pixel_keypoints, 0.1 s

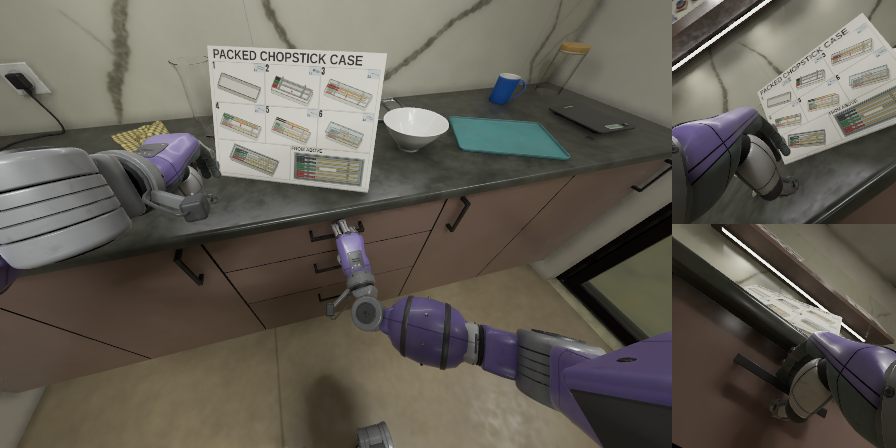R 7 31 612, -20 -34 92, -11 -92 -37, 28, tips 15 25 124, 24 68 125, 6 67 125, -10 40 66. L -209 -66 376, -4 25 97, 12 96 -25, 30, tips 15 -24 124, 21 -69 125, 4 -70 125, -13 -69 121. Base. Head -14 49. Camera 554, 0 -66 -75

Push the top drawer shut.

R515549473503531481502503475t500499500i500500500m500503500r500500500 L324375499375459501376422497t500500500i500500500m500500500 B500500500 E500500
